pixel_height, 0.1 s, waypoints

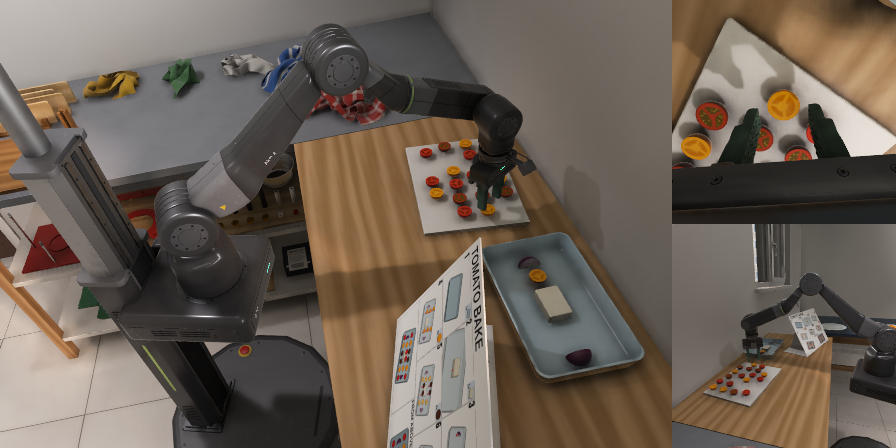R 253 873 904, 0 100 -1, -74 0 -67, 44. Base. Camera 938, -9 71 70, 99 13 0

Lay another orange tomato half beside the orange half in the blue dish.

R488199059500500500500 B501500500
